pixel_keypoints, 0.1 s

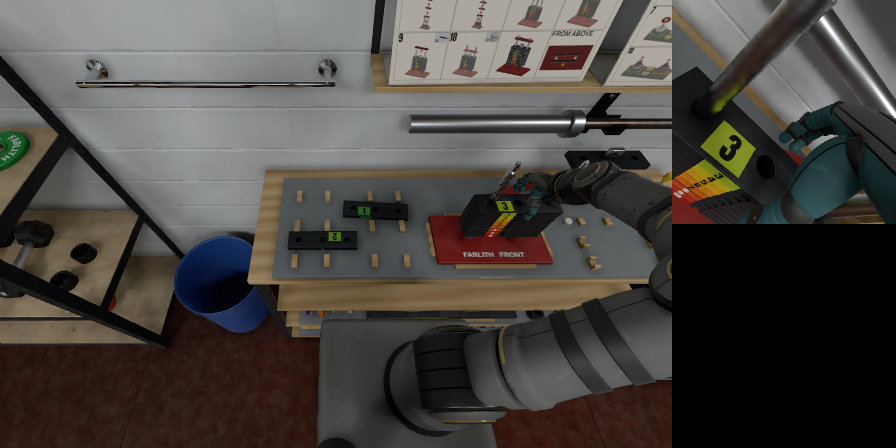R 445 -53 719, 4 54 84, 6 -84 54, 68, tips 13 -1 104, 18 80 106, 4 80 105. Base. Head 0 57. Camera 788, 0 -54 -84

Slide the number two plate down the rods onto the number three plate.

R723424452698499460688457457t500500500i500500500m500500500 B500500500
